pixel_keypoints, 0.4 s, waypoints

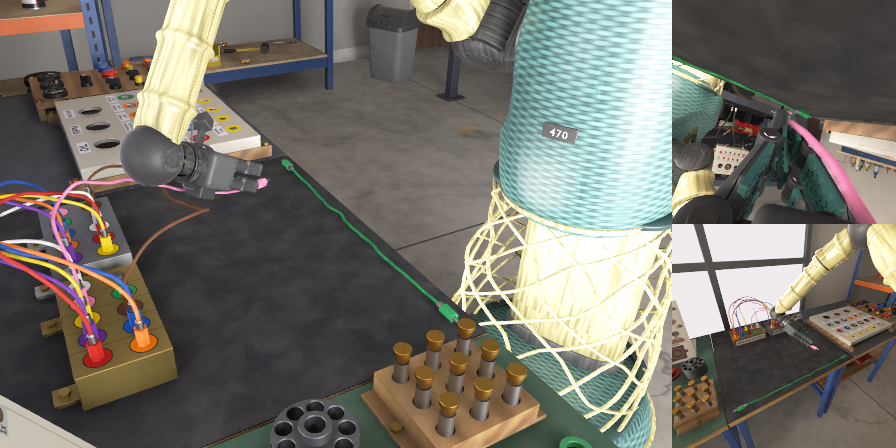R -154 -85 1047, 46 5 88, -84 -28 46, 3. Base. Camera 531, 0 -86 -51

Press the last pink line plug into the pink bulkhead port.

R326269415366344424357341420 B500500500
